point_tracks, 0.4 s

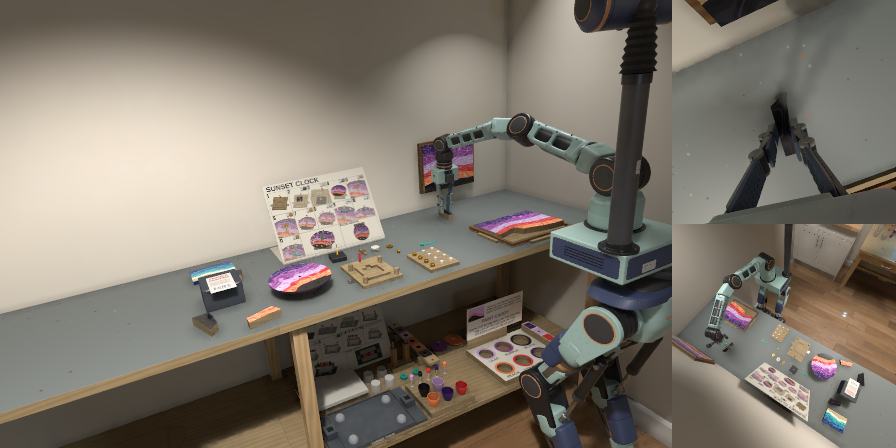R 465 -70 1896, 12 90 42, 95 -22 21, 22. Base. Camera 648, -11 -94 -33
0: (443.7, 180.0, 1.845)
1: (439.7, 207.5, 1.891)
2: (448.5, 205.4, 1.900)
base: (0.000, 0.000, 0.000)

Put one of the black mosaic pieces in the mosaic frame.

0: (452.1, 168.0, 1.807)
1: (450.2, 196.1, 1.853)
2: (454.0, 194.9, 1.860)
